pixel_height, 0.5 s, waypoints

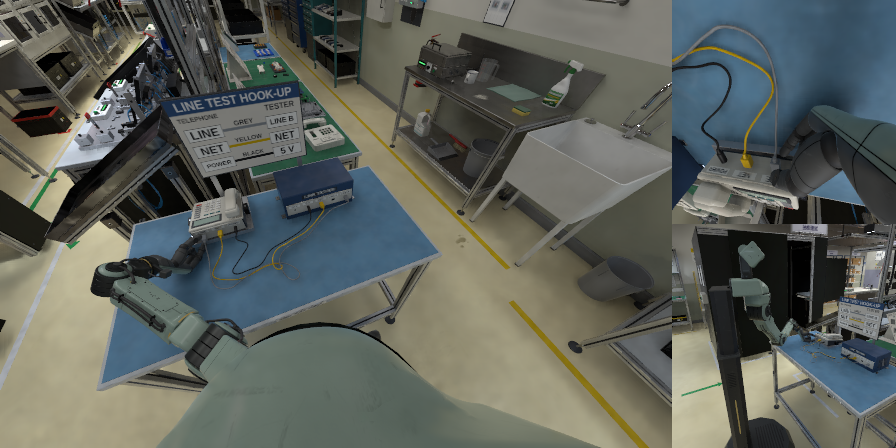R -489 663 462, 29 7 96, -9 100 -4, 13, tips 19 34 149, 21 79 150, 8 52 90, -13 48 79. Base. Head -12 50. Camera 715, 0 77 64, 100 0 0

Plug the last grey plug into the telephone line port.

R187246081486501535513t500491500i499509500m500500500 B500500500
